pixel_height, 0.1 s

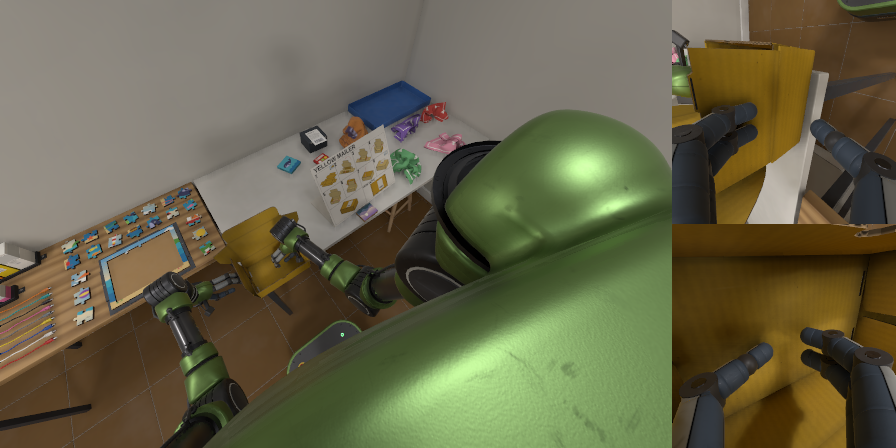R -223 899 348, -44 86 -26, -69 -51 -52, 25, tips 0 -19 144, 12 23 146, -12 23 147. L -372 832 228, 60 68 43, -56 73 -39, 49, tips 0 34 145, 12 -33 146, -12 -32 147. Base. Camera 926, 0 86 51, 100 0 0

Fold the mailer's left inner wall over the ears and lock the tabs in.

R282261013499500500536t500463503i500500500m500500500 L241278098491500512501t500500500i500499500m500500500 B500500500
